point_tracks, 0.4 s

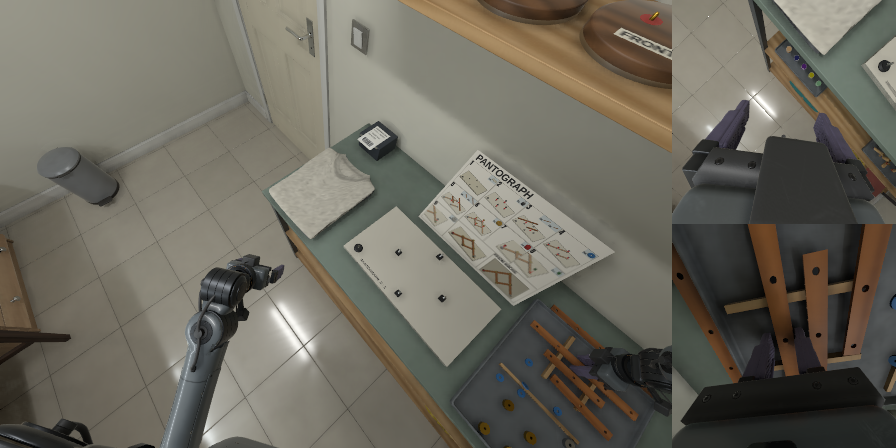R 710 409 732, 0 43 90, -77 58 -28, 31. L -207 120 718, 9 -4 100, 98 21 -8, 94. Base. Camera 863, 0 -43 -90
0: (623.2, 368.2, 0.624)
1: (585.0, 358.1, 0.739)
2: (576.2, 371.1, 0.725)
10: (243.2, 275.7, 0.598)
11: (281.4, 269.8, 0.714)
12: (243.1, 260.9, 0.722)
base: (0.000, 0.000, 0.000)

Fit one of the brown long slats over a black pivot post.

0: (623.4, 368.3, 0.624)
1: (582.5, 362.1, 0.735)
2: (579.1, 367.2, 0.729)
